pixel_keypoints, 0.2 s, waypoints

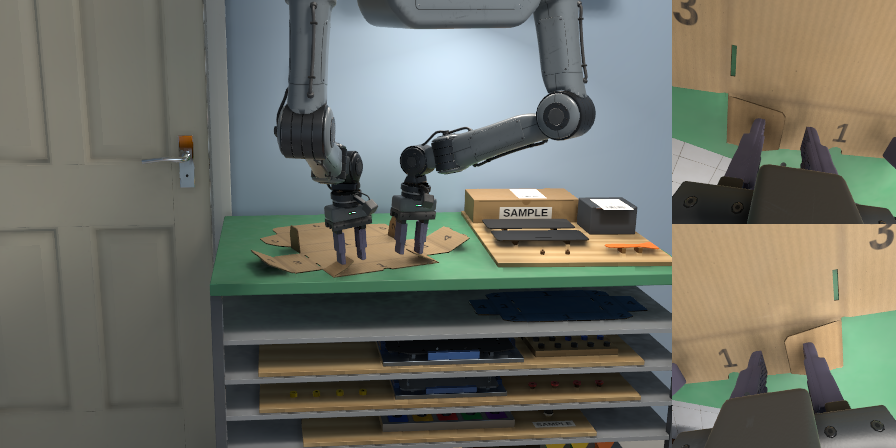R 172 56 1975, -8 97 22, 91 -2 41, 40. L 35 72 1915, 8 95 29, 91 -19 37, 40. Base. Camera 1442, 0 -97 -25

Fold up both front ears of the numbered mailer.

R576462499561537499583535499 L511471500527544500502551500 B500500500
